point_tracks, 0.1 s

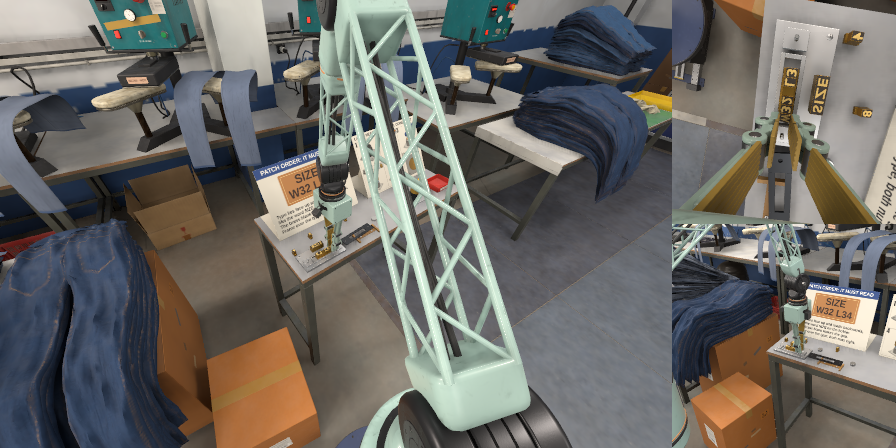R -11 76 1084, 0 73 68, -60 -54 59, 15. Camera 1660, 0 -73 -68
0: (331.7, 219.7, 1.002)
1: (334.7, 245.1, 1.073)
2: (329.5, 240.0, 1.094)

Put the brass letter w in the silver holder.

0: (331.7, 219.9, 1.003)
1: (335.9, 246.5, 1.070)
2: (328.3, 239.0, 1.099)
